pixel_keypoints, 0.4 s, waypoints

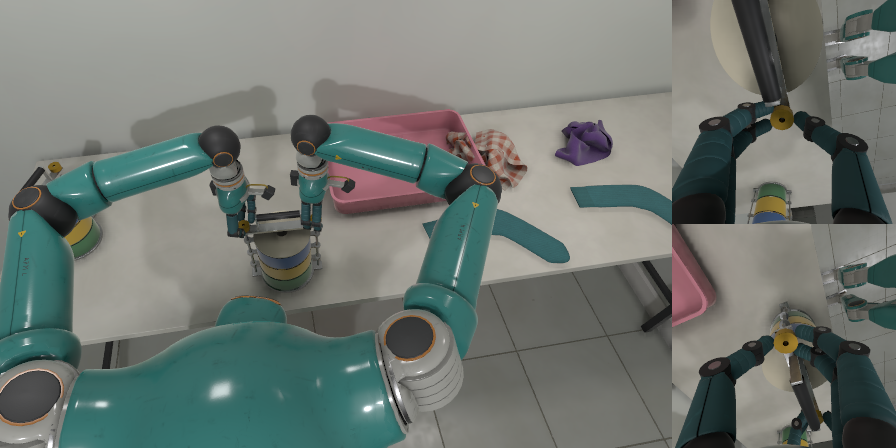R -44 -17 979, 0 60 80, -15 79 -59, 22, tips 0 -19 145, 12 20 146, -12 18 146. L -201 2 963, 1 58 81, -14 81 -57, 22, tips 0 19 145, 12 -19 146, -12 -21 147. Base. Camera 987, 0 -59 -81

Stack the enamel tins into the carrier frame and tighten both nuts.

R476433499474480495483495504t500500500i500497500m500501500 L396445500412508504403492495t500500500i500501500m500503500 B500500500
